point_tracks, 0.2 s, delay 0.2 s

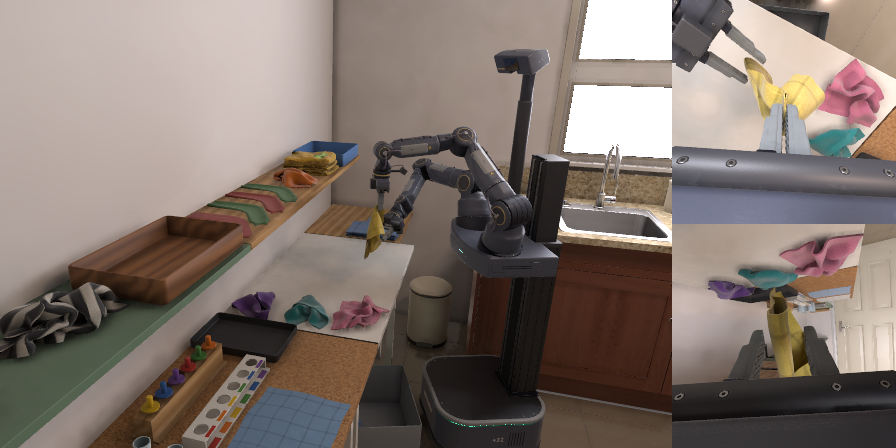R 181 55 2068, -54 62 -57, 81 20 -55, 40. L 176 -68 1958, -2 94 33, 7 33 -94, 3. Base. Camera 1670, 1 -94 -33
0: (391.8, 218.6, 2.136)
1: (372.1, 234.7, 2.084)
2: (384.4, 237.8, 2.051)
10: (380.8, 176.3, 1.918)
11: (379.8, 206.7, 1.947)
12: (378.9, 204.9, 1.969)
base: (0.000, 0.000, 0.000)

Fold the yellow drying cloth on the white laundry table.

0: (391.9, 218.6, 2.136)
1: (373.5, 235.0, 2.081)
2: (383.1, 237.5, 2.055)
10: (380.7, 176.3, 1.918)
11: (379.8, 206.8, 1.946)
12: (378.8, 204.9, 1.969)
